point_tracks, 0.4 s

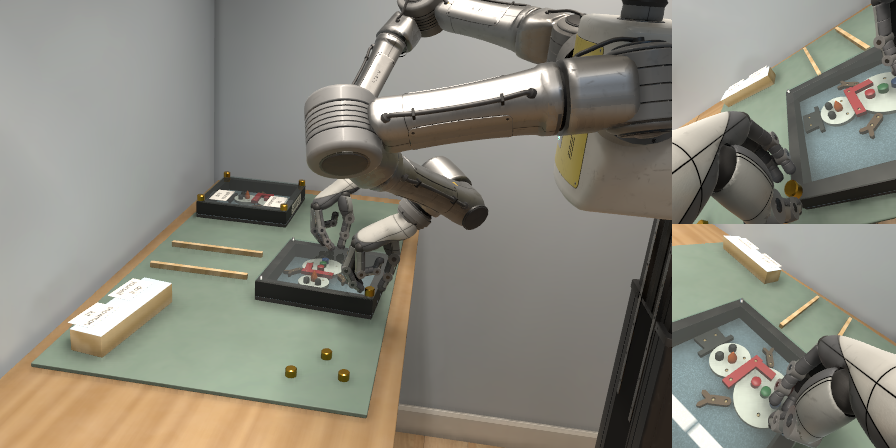R -1 40 1506, 11 98 16, -99 12 -6, 5, tips 17 40 134, 26 61 136, 7 61 135, -11 44 71. L 65 110 1309, -6 93 36, 100 2 9, 25, tips 15 -30 134, 26 -71 135, 6 -71 135, -11 -43 71. Base. Camera 635, 6 -93 -35
0: (328.5, 186.5, 1.487)
1: (340.3, 241.2, 1.507)
2: (328.8, 242.6, 1.506)
3: (0.017, 0.040, 0.134)
4: (0.026, 0.061, 0.136)
5: (0.007, 0.061, 0.135)
6: (-0.011, 0.044, 0.071)
10: (374.9, 221.9, 1.266)
11: (381.8, 282.1, 1.311)
12: (358.0, 281.7, 1.307)
13: (0.015, -0.030, 0.134)
14: (0.026, -0.071, 0.135)
15: (0.006, -0.071, 0.135)
16: (-0.011, -0.043, 0.071)
base: (0.000, 0.000, 0.000)

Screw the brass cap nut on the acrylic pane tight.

0: (327.9, 189.2, 1.490)
1: (342.5, 243.4, 1.510)
2: (325.9, 245.5, 1.508)
3: (0.016, 0.040, 0.134)
4: (0.026, 0.061, 0.135)
5: (0.009, 0.083, 0.143)
6: (-0.011, 0.043, 0.071)
10: (375.9, 225.6, 1.270)
11: (379.7, 283.3, 1.324)
12: (360.8, 288.0, 1.299)
